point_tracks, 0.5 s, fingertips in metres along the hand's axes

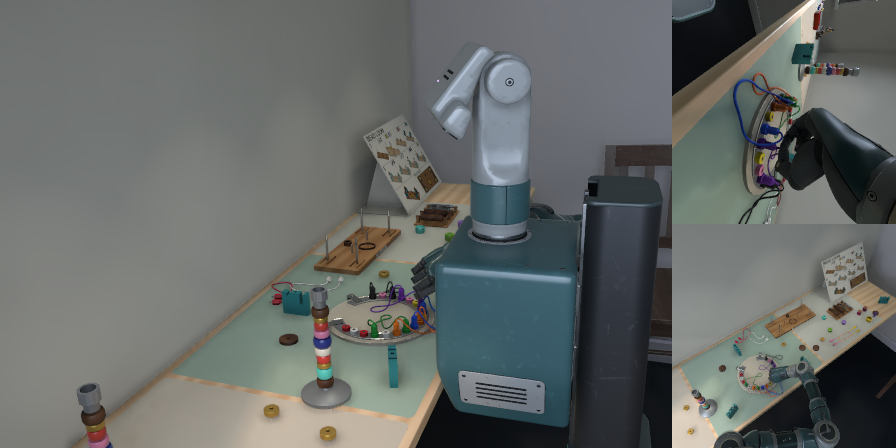R 181 160 1542, -63 55 55, -45 32 -83, 0, tips 18 39 106, 19 50 108, 7 45 64, -10 42 56, -22 42 51. Base. Camera 699, -6 -95 -32
0: (452.7, 265.7, 1.476)
1: (416.2, 291.4, 1.550)
2: (413.1, 294.9, 1.533)
3 thumb: (0.018, 0.039, 0.106)
4 index: (0.019, 0.050, 0.108)
5 middle: (0.007, 0.045, 0.064)
6 ring: (-0.010, 0.042, 0.056)
7 little: (-0.022, 0.042, 0.051)
base: (0.000, 0.000, 0.000)

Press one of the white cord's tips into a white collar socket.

0: (451.9, 259.8, 1.472)
1: (416.5, 285.7, 1.549)
2: (411.9, 291.1, 1.523)
3 thumb: (0.017, 0.028, 0.107)
4 index: (0.017, 0.065, 0.108)
5 middle: (0.006, 0.043, 0.074)
6 ring: (-0.010, 0.041, 0.065)
7 little: (-0.021, 0.039, 0.059)
